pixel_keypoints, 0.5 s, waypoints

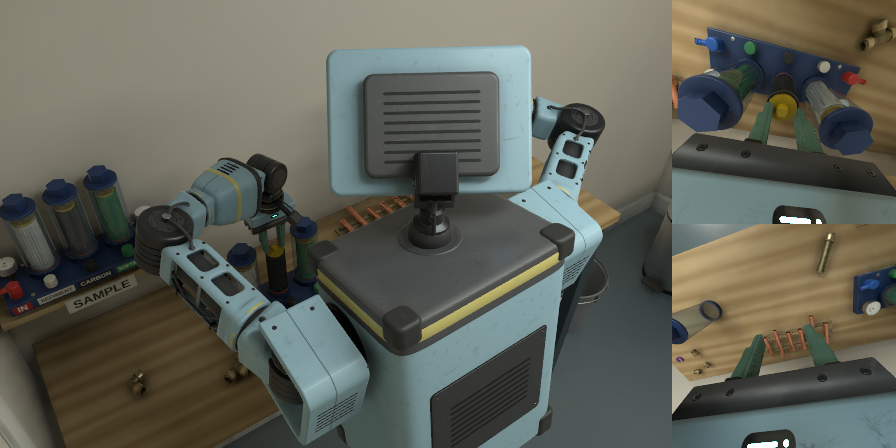R 228 -127 1511, 2 75 66, -86 35 -37, 55. L -147 48 1452, 1 74 67, -84 36 -39, 30. Base. Camera 1190, -2 -74 -67

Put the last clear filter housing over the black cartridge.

R633345528641406517614406535 L408448436404517439424504440 B500500500
